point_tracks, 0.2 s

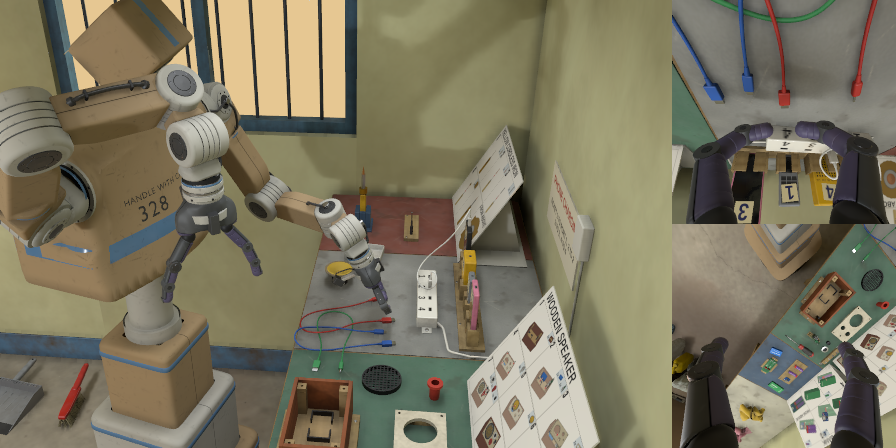R -192 88 1104, 1 88 48, 87 -24 42, 126, tips 0 -74 146, 0 74 147. L 126 200 1732, 43 77 47, -11 -48 87, 22, tips 0 20 130, 0 -19 131. Base. Camera 1854, -1 -88 -48
0: (204.8, 211.6, 1.046)
1: (166.7, 292.7, 1.073)
2: (255.3, 267.1, 1.135)
3: (0.000, -0.074, 0.146)
4: (0.000, 0.074, 0.147)
10: (366.6, 268.6, 1.675)
11: (385.0, 299.8, 1.750)
12: (387.9, 309.8, 1.713)
13: (0.000, 0.020, 0.130)
14: (0.000, -0.019, 0.131)
base: (0.000, 0.000, 0.000)

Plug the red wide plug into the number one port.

0: (204.9, 211.4, 1.047)
1: (166.7, 292.6, 1.073)
2: (255.3, 267.1, 1.135)
10: (366.2, 271.9, 1.679)
11: (384.6, 303.0, 1.754)
12: (387.6, 313.0, 1.717)
13: (0.000, 0.020, 0.131)
